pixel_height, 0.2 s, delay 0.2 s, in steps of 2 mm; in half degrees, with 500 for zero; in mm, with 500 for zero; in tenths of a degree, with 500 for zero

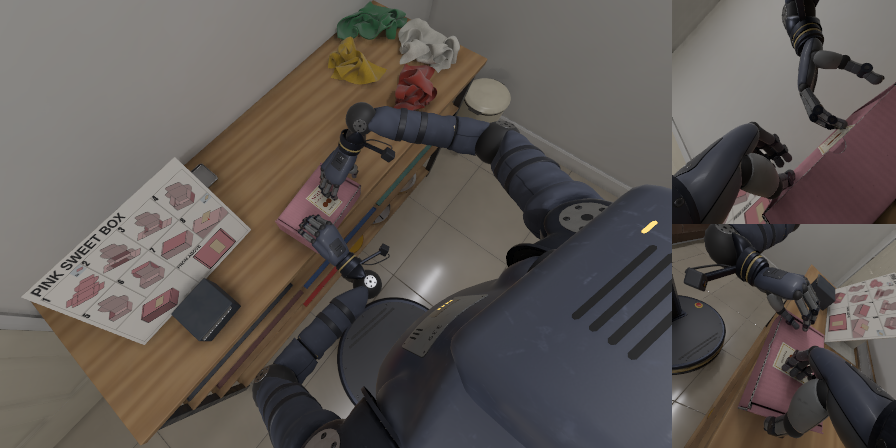R -9 799 425, 9 99 11, -69 14 -71, 70, tips 15 4 124, 21 90 125, 1 90 125, -13 90 122, -28 92 108. L -99 798 305, -66 50 56, 26 85 -46, 10, tips 15 -35 124, 21 -60 125, 4 -60 125, -13 -61 122, -28 -63 110. Base. Camera 1749, -4 93 36, 100 4 0

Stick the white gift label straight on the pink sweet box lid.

R349194472500500498501t500500500m503499500r500500500l500500500 L311225472499500500523t502524503i500500500m500500500r500501500l500501500 B500500500
